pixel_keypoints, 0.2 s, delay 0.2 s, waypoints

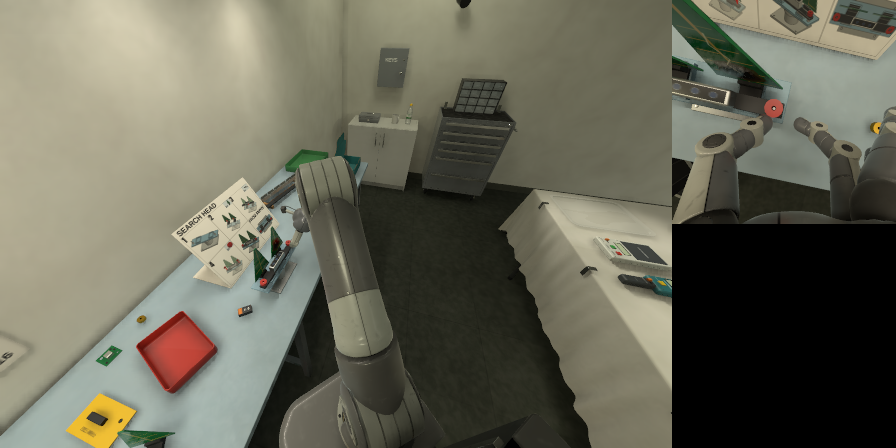R -179 66 974, -42 65 63, 12 -65 75, 28, tips 0 -28 176, 30 125 156, 0 24 178, -30 124 157. Camera 794, 0 -76 -65

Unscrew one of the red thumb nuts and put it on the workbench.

R464497489453532485457516495t500499499i500500500m500504500
